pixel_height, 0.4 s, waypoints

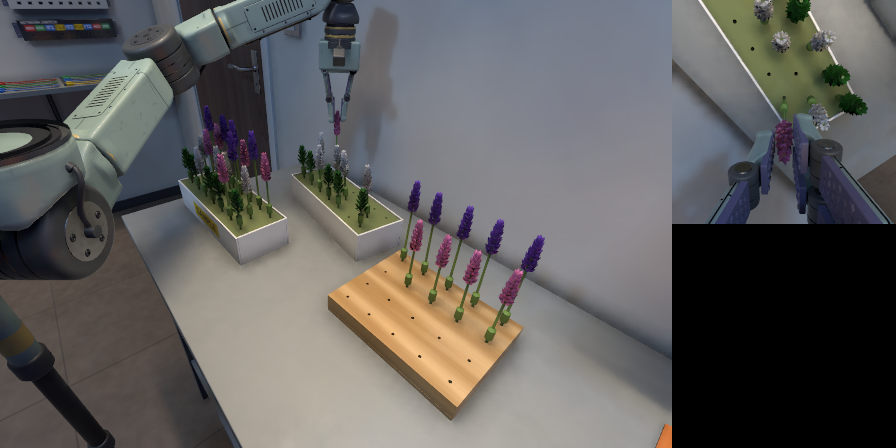R 9 228 786, 0 100 0, -100 0 2, 13. Base. Camera 461, 1 56 83, 100 -2 0

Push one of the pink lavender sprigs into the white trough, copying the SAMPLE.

R337115225500500500497
